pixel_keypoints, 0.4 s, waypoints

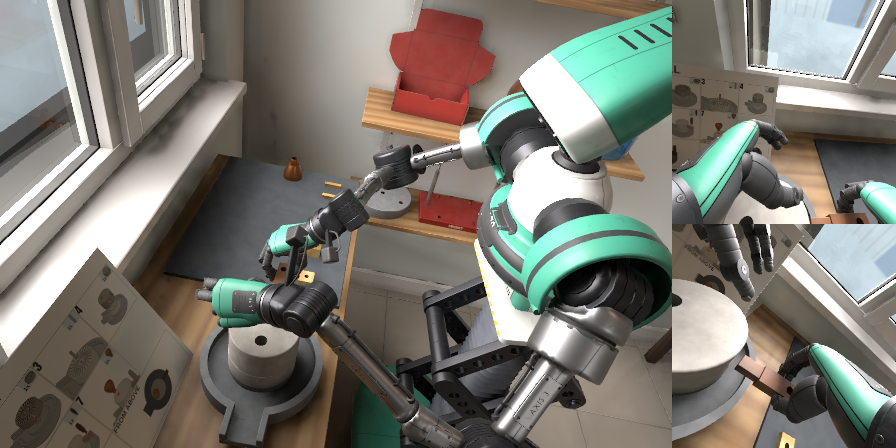R -112 106 970, -17 74 65, -98 -21 -2, 20, tips 16 29 124, 23 64 125, 7 64 125, -10 42 56, -22 42 51. L -174 112 815, -19 7 98, 98 3 19, 65, tips 15 -6 124, 23 -87 126, 6 -87 125, -10 -40 66, -21 -39 59. Base. Camera 849, 14 -75 -64

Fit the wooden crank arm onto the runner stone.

R451514495451579494439575495t503525491i498487496m499487495r500500500l500500500 L399602500424594499377593501t500500500i500500500m500500500r500500501l500500501 B500500500
